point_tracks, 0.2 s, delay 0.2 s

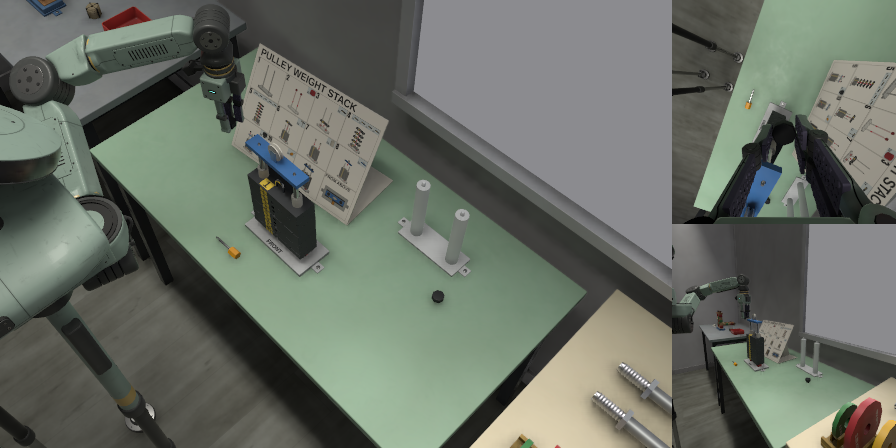R -235 -231 1489, 1 58 82, 36 -76 53, 28. Base. Camera 1418, -1 -57 -82
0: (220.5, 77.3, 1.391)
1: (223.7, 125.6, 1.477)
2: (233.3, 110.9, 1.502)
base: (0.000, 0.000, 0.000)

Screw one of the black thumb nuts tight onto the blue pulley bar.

0: (244.1, 75.0, 1.315)
1: (247.2, 121.0, 1.409)
2: (254.5, 115.3, 1.418)
